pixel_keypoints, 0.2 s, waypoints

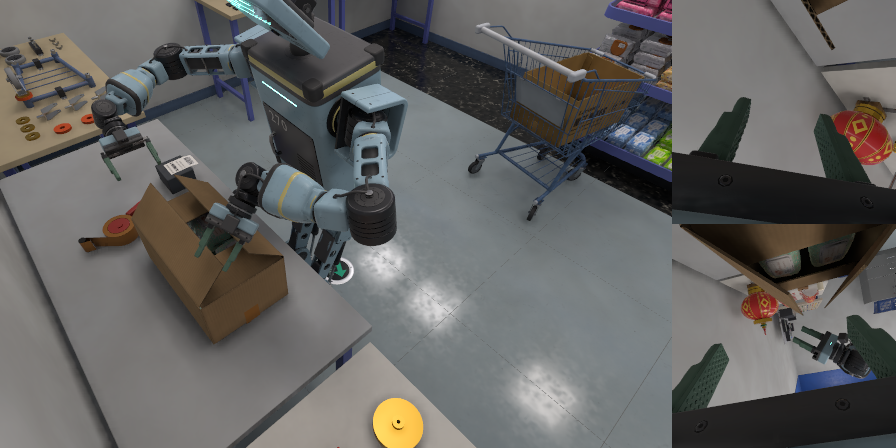R -587 -166 1209, 57 81 -18, 78 -45 43, 110. L -286 82 950, -47 88 -2, 87 47 11, 60. Base. Camera 1098, -1 -68 -73

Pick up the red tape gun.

R284369501281428501324403501 L401483501392563500362539500 B500479492
